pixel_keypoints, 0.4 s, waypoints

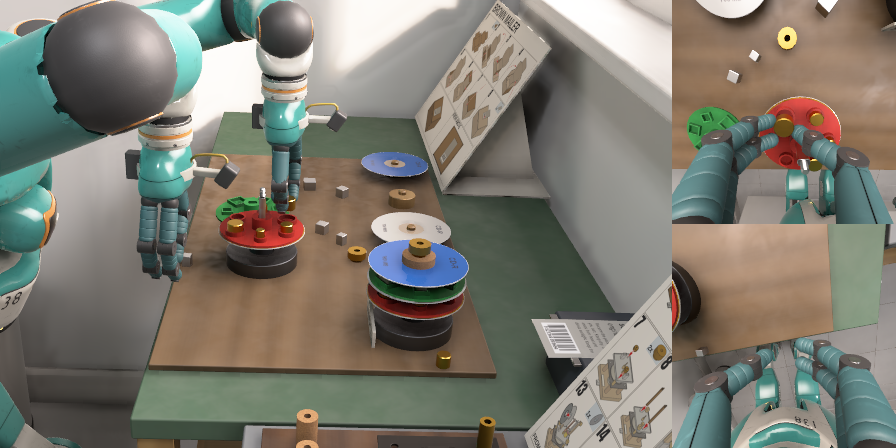R -196 42 991, -5 91 42, -12 41 -90, 24, tips 0 -21 145, 12 20 147, -12 20 146. L -73 -37 1163, -4 89 46, -6 46 -89, 15, tips 0 17 145, 12 -17 147, -12 -13 146. Base. Camera 567, 5 -90 -43

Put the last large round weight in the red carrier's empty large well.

R331409500t500500500i500500500m500500500 L446345503445471508447462497t500497499i500505498m500500500 B500500500
